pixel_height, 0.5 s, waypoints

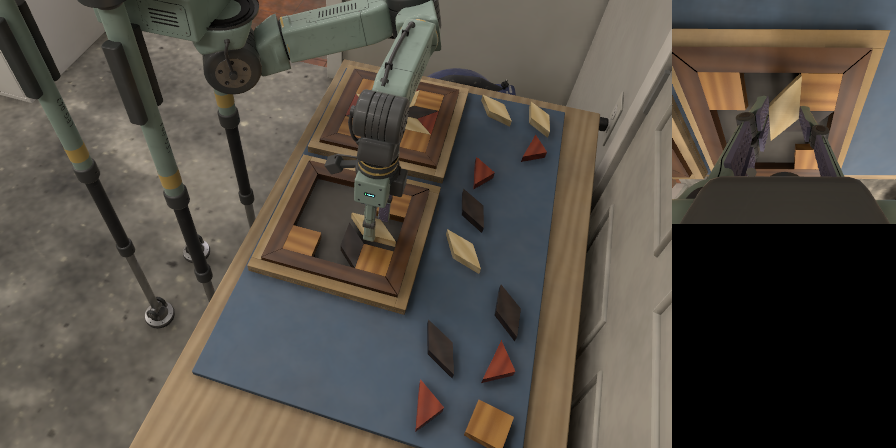R 64 799 619, 0 100 0, -31 0 -95, 38. Base. Camera 878, 0 79 61, 100 0 0

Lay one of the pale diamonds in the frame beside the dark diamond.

R372222075500500500496 B500500500
